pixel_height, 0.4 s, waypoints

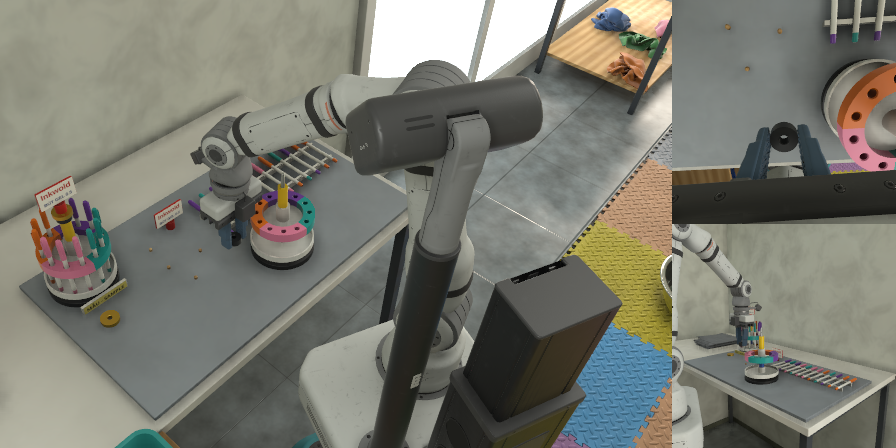R -137 896 854, 0 100 0, 63 0 78, 27. Base. Camera 1033, 4 70 71, 100 -6 0

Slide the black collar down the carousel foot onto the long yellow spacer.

R278162250500500499496 B500500500
